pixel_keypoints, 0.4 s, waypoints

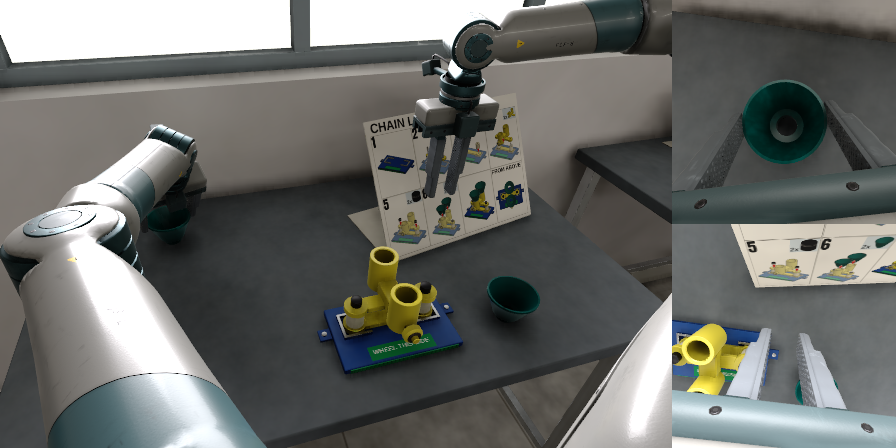R 192 -67 801, -3 79 61, 96 -15 24, 30. L -359 -14 929, -34 40 85, 81 -34 48, 91. Camera 638, 3 -79 -61

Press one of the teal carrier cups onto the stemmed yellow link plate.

R615355500 L345396413367433423318455425
